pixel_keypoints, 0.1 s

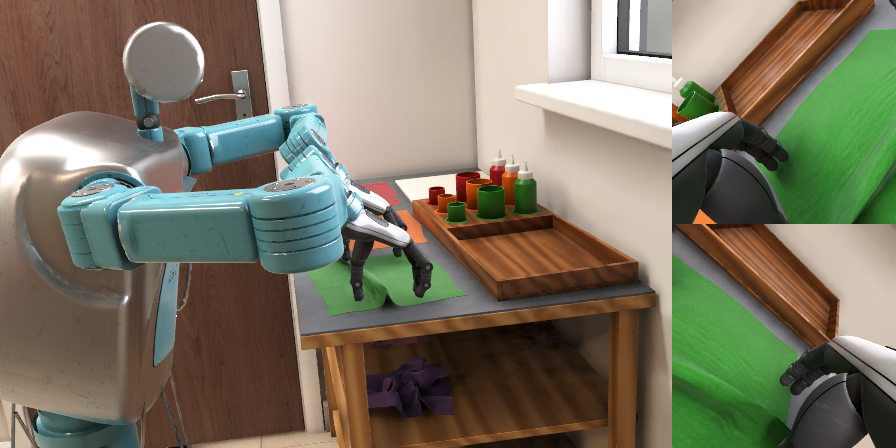R 82 102 1133, 8 96 28, 99 -10 5, 78, tips 15 0 124, 21 93 125, 4 93 125. L 66 50 1329, 8 96 28, -99 10 -5, 78, tips 15 0 124, 21 -93 126, 4 -93 126. Base. Camera 442, -9 -96 -28

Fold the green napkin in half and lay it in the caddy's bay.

R548486501523600501582591501t500500500i500500500m500500500 L530444499506543499562535500t500500500i500500500m500500500 B500500500
